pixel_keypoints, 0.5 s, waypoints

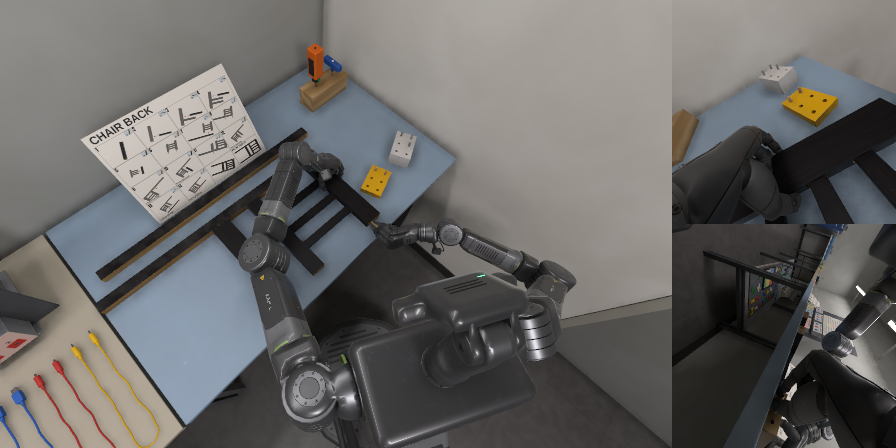R 129 11 1021, -70 -45 55, -69 63 -36, 0, tips 18 35 125, 17 53 126, 7 45 63, -11 43 56, -22 41 51. L -12 -141 1076, 8 55 83, -71 61 -34, 37, tips 13 -12 124, 13 -83 125, 6 -45 63, -10 -43 56, -22 -42 51. Base. Camera 930, 7 -42 -90

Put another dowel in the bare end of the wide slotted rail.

R570531500542499502536507498t498492499i499511499m500498504r500499503l500500503 L492398500488446498502427502t501511500i501490500m500501505r500500503l500501503 B500500500
